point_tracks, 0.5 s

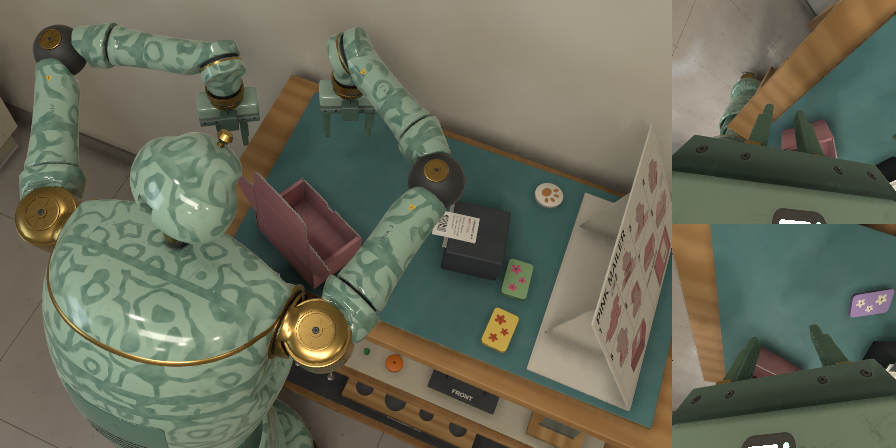R 23 -188 1503, -2 55 84, 100 -2 4, 70. L -199 -167 1484, 1 54 84, 99 -11 6, 30. Base. Camera 1358, 1 -49 -87
0: (348.6, 86.6, 1.402)
1: (323.9, 129.1, 1.501)
2: (368.9, 128.5, 1.504)
10: (225.7, 96.8, 1.383)
11: (246.4, 137.0, 1.485)
12: (221.0, 139.6, 1.482)
base: (0.000, 0.000, 0.000)

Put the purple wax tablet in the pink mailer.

0: (418.6, 106.1, 1.423)
1: (384.8, 127.3, 1.536)
2: (414.0, 159.7, 1.511)
10: (226.4, 96.9, 1.383)
11: (246.9, 137.1, 1.485)
12: (221.5, 139.7, 1.482)
